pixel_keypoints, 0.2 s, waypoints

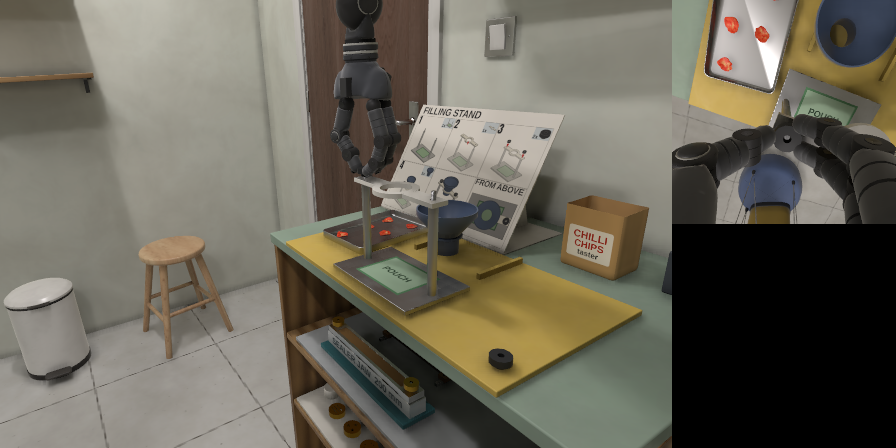R 52 -112 827, 5 94 34, 74 19 -65, 17, tips 0 -20 176, 15 18 178, -15 21 177. Base. Camera 386, -5 -94 -34

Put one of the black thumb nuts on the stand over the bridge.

R526307499527406497528410501t500508497i500493498m500492497 B500500500
